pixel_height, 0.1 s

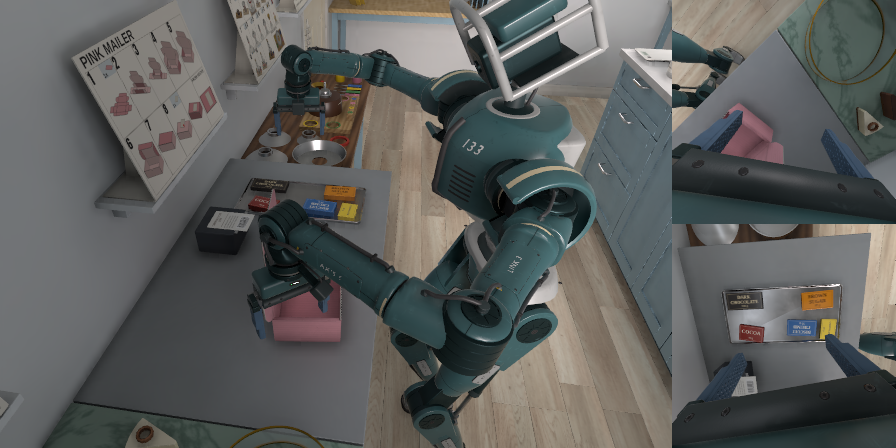R -98 599 1184, 0 99 14, 100 0 3, 110. L -75 635 535, 1 100 -1, -87 0 -49, 110. Base. Camera 869, 0 62 78, 100 0 0

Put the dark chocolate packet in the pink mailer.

R299130266499506501500 L291316235
